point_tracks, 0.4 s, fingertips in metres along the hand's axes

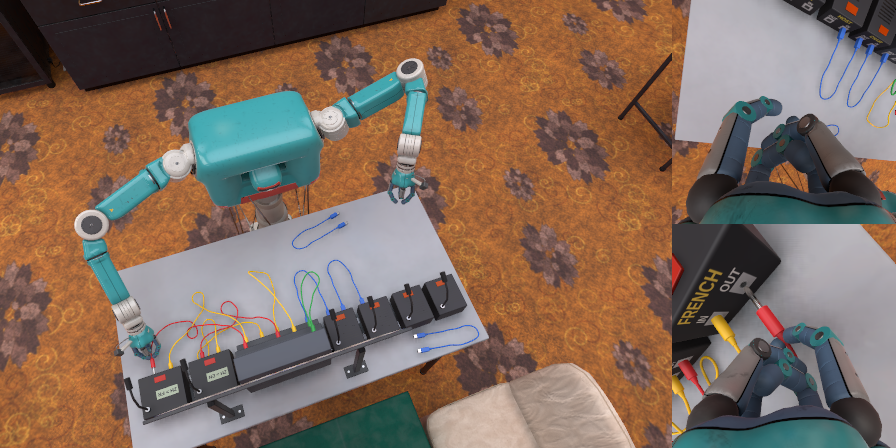R -634 454 1589, 17 84 51, -29 -45 84, 0, tips 0 18 96, 8 0 121, 0 -16 67, -7 0 121. L 220 -81 1594, -6 79 61, -8 61 -79, 0, tips 0 -18 95, 12 0 123, 0 16 67, -12 0 123. Base. Camera 1659, 1 -47 -88
0: (136.8, 329.9, 1.527)
1: (150.3, 357.2, 1.580)
2: (150.6, 353.1, 1.597)
3 thumb: (0.000, 0.018, 0.096)
4 index: (0.008, 0.000, 0.121)
5 middle: (0.000, -0.016, 0.067)
6 ring: (-0.007, 0.000, 0.121)
10: (403.9, 169.8, 1.520)
11: (398.9, 201.3, 1.586)
12: (398.7, 198.0, 1.602)
13 thumb: (0.000, -0.018, 0.095)
14 index: (0.012, 0.000, 0.123)
15 middle: (0.000, 0.016, 0.067)
16 ring: (-0.012, 0.000, 0.123)
base: (0.000, 0.000, 0.000)

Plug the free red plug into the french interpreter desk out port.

0: (136.8, 332.1, 1.524)
1: (150.4, 359.4, 1.577)
2: (150.7, 355.3, 1.594)
3 thumb: (0.000, 0.023, 0.085)
4 index: (-0.001, 0.000, 0.115)
5 middle: (0.000, -0.016, 0.075)
6 ring: (0.003, 0.000, 0.115)
10: (403.9, 169.7, 1.520)
11: (398.8, 201.3, 1.586)
12: (398.7, 198.0, 1.602)
13 thumb: (0.000, -0.023, 0.085)
14 index: (0.012, 0.000, 0.122)
15 middle: (0.000, 0.016, 0.075)
16 ring: (-0.012, 0.000, 0.122)
